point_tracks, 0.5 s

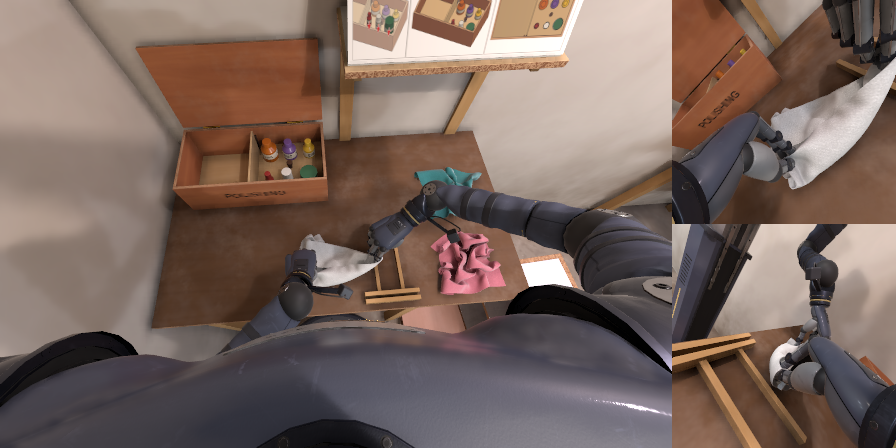R 112 86 760, -28 56 78, -79 34 -52, 0, tips 18 50 124, 27 54 127, 5 39 118, -10 42 56, -22 41 51. L -70 129 762, 0 38 92, 4 92 -38, 0, tips 14 -33 125, 24 -48 125, 6 -50 126, -10 -43 56, -22 -42 51. Base. Head -6 66. Camera 781, 0 -41 -91
0: (395.2, 231.0, 0.666)
1: (378.2, 252.8, 0.765)
2: (373.0, 255.6, 0.755)
3: (0.018, 0.050, 0.124)
4: (0.027, 0.054, 0.127)
5: (0.005, 0.039, 0.118)
6: (-0.010, 0.042, 0.056)
7: (-0.022, 0.041, 0.051)
10: (305.5, 258.2, 0.651)
11: (309.8, 273.5, 0.758)
12: (309.8, 266.2, 0.766)
13: (0.014, -0.033, 0.125)
14: (0.024, -0.048, 0.125)
15: (0.006, -0.050, 0.126)
16: (-0.010, -0.043, 0.056)
17: (-0.022, -0.042, 0.051)
base: (0.000, 0.000, 0.000)
head: (-0.100, 1.149)

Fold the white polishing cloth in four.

0: (395.2, 231.1, 0.666)
1: (378.1, 252.9, 0.765)
2: (373.0, 255.8, 0.755)
3: (0.022, 0.092, 0.095)
4: (0.016, 0.026, 0.113)
5: (0.004, 0.030, 0.112)
6: (-0.010, 0.043, 0.056)
7: (-0.021, 0.041, 0.051)
10: (306.5, 259.3, 0.655)
11: (310.7, 274.2, 0.762)
12: (310.7, 267.1, 0.770)
13: (0.015, -0.040, 0.123)
14: (0.023, -0.049, 0.125)
15: (0.006, -0.049, 0.124)
16: (-0.010, -0.042, 0.058)
17: (-0.021, -0.041, 0.052)
